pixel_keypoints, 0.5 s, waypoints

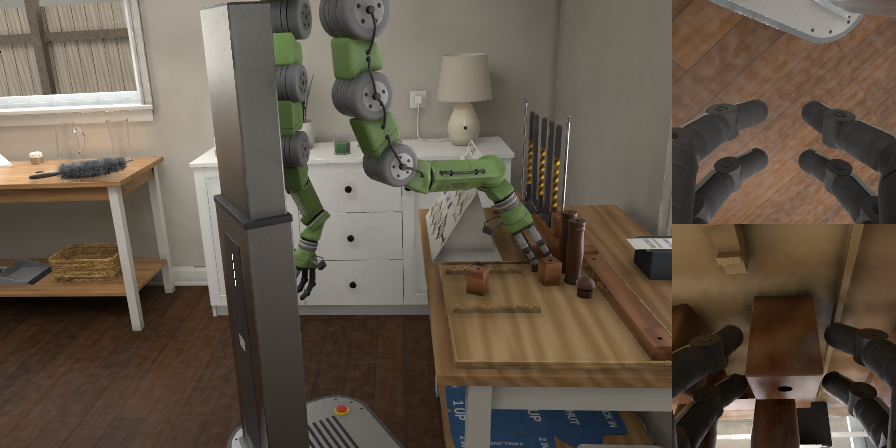R 526 76 1556, 57 80 18, 15 -31 94, 51, tips 18 -33 147, 18 34 147, -18 34 147, -18 -34 147. L -131 220 1891, -27 95 14, -68 -8 -73, 20, tips 18 18 146, 18 -18 146, -18 -18 146, -18 18 146. Base. Camera 1402, -5 -95 -31

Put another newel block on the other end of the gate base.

R677485500702545509699537491t500538485i500451479m500450478r500549478 L468549500t500500500i500500500m500500500r500500500 B500500500
